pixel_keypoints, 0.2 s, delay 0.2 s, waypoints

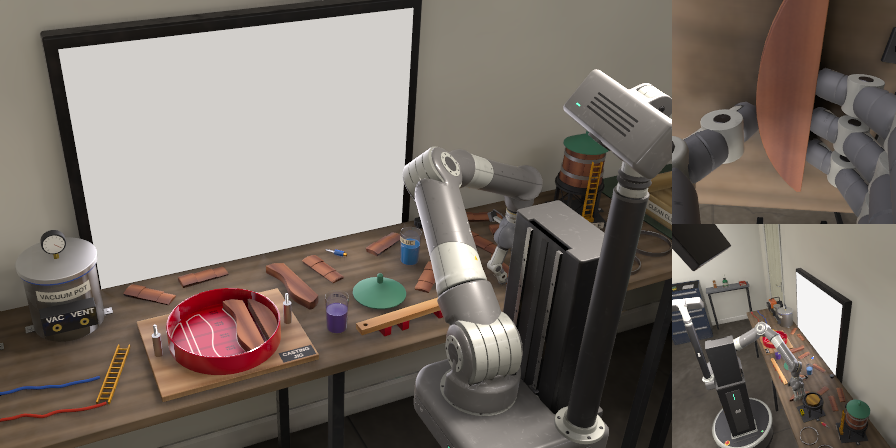R 472 134 2121, 3 85 53, 87 -28 40, 34, tips 0 -29 175, 30 28 178, 0 28 178, -30 28 178. Base. Camera 1226, 1 -86 -51

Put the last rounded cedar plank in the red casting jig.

R677516499667575501679568498t500512496i500493498m500493498r500494498 B500500501
